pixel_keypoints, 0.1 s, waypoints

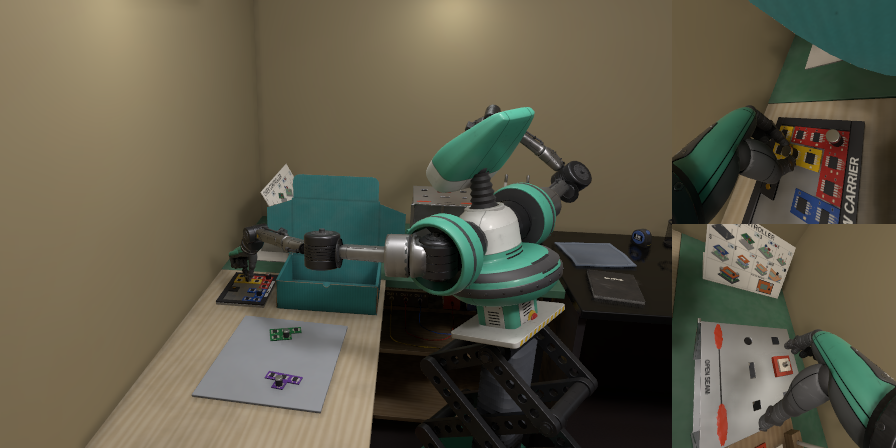R 416 -188 1900, -1 94 34, -72 -25 65, 96, tips 15 -12 123, 21 106 124, 4 106 125, -13 107 122, -28 104 102. L -294 171 1833, -3 93 37, 55 33 -77, 4, tips 15 -34 124, 15 -62 125, 7 -45 63, -10 -43 56, -22 -42 51. Base. Camera 828, 1 -94 -34

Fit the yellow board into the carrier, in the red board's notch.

R622366500633422500605413500 L410527502413577504411574500t501489497i502510497m500501501r500500500l500500500 B500500500
